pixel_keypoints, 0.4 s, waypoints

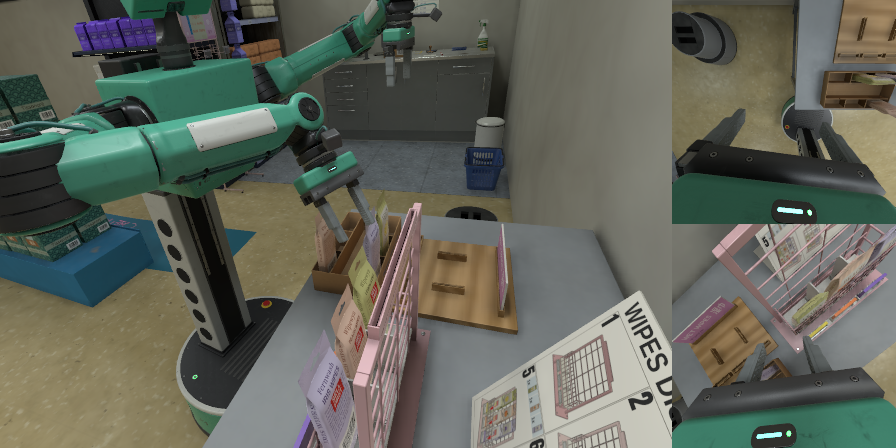R 33 5 629, 48 87 10, -75 46 -47, 55. L 173 -401 976, 9 86 51, -49 48 -72, 110. Base. Camera 562, -9 -86 -51

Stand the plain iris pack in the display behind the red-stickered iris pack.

R499382520539466520505487556 L562207500 B500500500
